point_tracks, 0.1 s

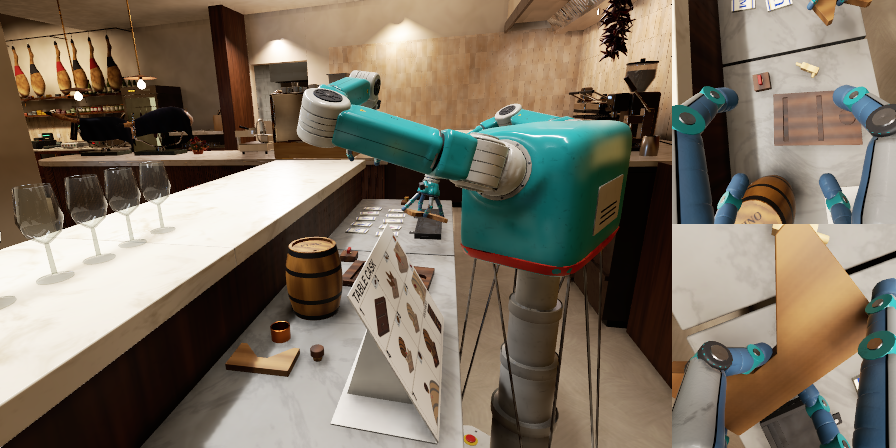R 342 -41 1534, -21 96 17, -19 -21 96, 30, tips 0 -21 122, 84 0 118, 0 22 122, -83 0 118. L 96 -215 1157, 11 65 75, 92 -36 17, 96, tips 0 56 123, 54 0 123, 0 -54 123, -54 0 123. Base. Camera 555, -4 -96 -28
0: (429.8, 182.7, 1.513)
1: (424.6, 213.7, 1.509)
2: (419.5, 211.4, 1.558)
3: (0.000, -0.021, 0.122)
4: (0.084, 0.000, 0.118)
5: (0.000, 0.022, 0.122)
6: (-0.083, 0.000, 0.118)
10: (365.3, 115.8, 1.067)
11: (385.1, 144.2, 1.167)
12: (349.6, 157.0, 1.147)
13: (0.000, 0.056, 0.123)
14: (0.054, 0.000, 0.123)
15: (0.000, -0.054, 0.123)
16: (-0.054, 0.000, 0.123)
base: (0.000, 0.000, 0.000)

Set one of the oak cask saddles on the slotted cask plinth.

0: (425.7, 179.3, 1.477)
1: (415.0, 209.3, 1.473)
2: (413.1, 208.6, 1.508)
3: (0.000, 0.007, 0.105)
5: (0.000, -0.016, 0.095)
6: (-0.079, 0.000, 0.121)
10: (370.3, 134.6, 1.092)
11: (391.6, 160.5, 1.183)
12: (359.7, 170.2, 1.186)
13: (0.000, 0.051, 0.123)
14: (0.042, 0.000, 0.123)
15: (0.000, -0.042, 0.123)
16: (-0.042, 0.000, 0.123)
